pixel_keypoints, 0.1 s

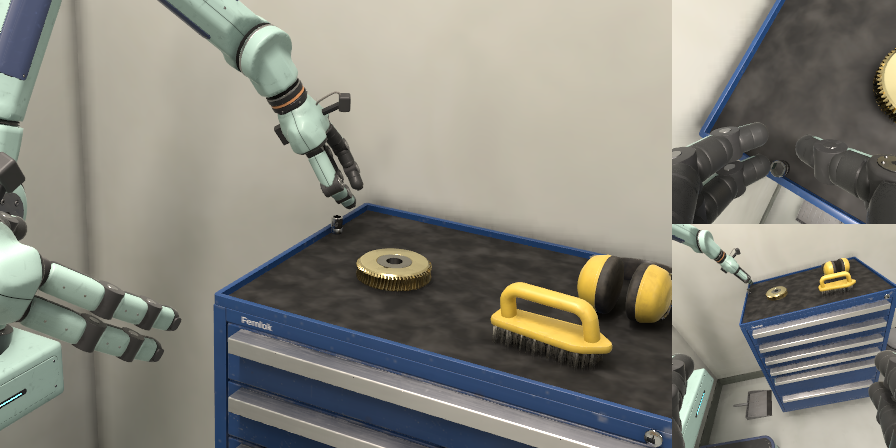R -224 47 968, 39 15 91, 77 48 -41, 152, tips 0 -92 177, 15 90 178, -15 90 178. L 17 -54 1801, 48 74 47, 1 53 -85, 22, tips 0 22 174, 15 -23 176, -15 -23 176. Camera 1636, 3 -93 -36

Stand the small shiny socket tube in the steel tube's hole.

R150556500 L468369510504466509504444511t500503502i500498501m500498501
